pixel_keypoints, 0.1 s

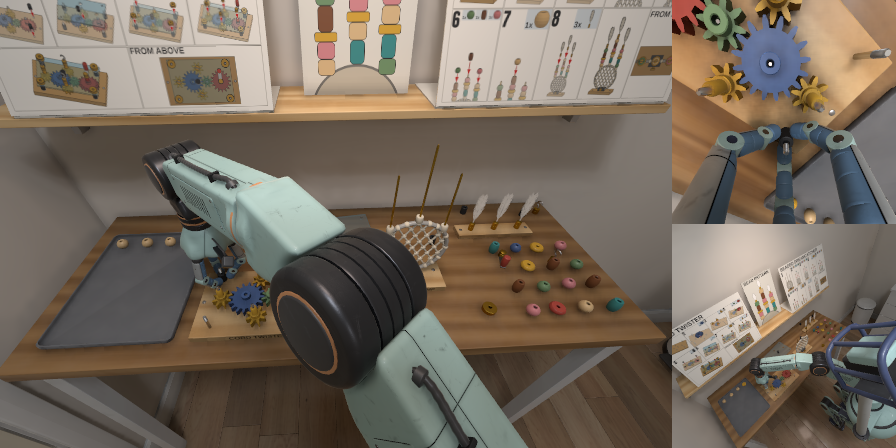R -237 105 607, 0 75 67, -98 13 -14, 15, tips 0 -13 146, 14 8 146, -14 9 147. Base. Head -3 42. Camera 518, 0 -74 -67

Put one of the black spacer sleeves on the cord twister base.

R370511500399570502374576498t500490500i507504501m494504500 B500500500
